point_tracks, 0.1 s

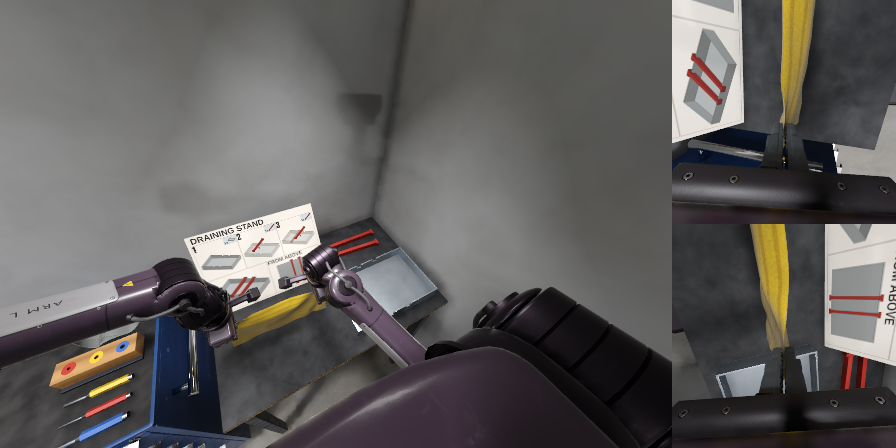R -53 198 669, -10 54 84, -40 -79 46, 3. L -276 268 596, -10 55 83, 40 79 -47, 3. Base. Camera 1644, 1 -71 -71
0: (318.6, 275.3, 0.569)
1: (318.6, 292.7, 0.664)
2: (315.9, 285.6, 0.674)
10: (215.7, 314.6, 0.496)
11: (232.2, 328.1, 0.591)
12: (230.7, 319.6, 0.601)
base: (0.000, 0.000, 0.000)

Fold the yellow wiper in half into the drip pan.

0: (320.4, 273.7, 0.574)
1: (320.1, 291.7, 0.669)
2: (317.1, 284.1, 0.680)
10: (218.9, 312.0, 0.501)
11: (234.6, 326.5, 0.594)
12: (232.9, 317.4, 0.606)
base: (0.020, -0.039, -0.023)
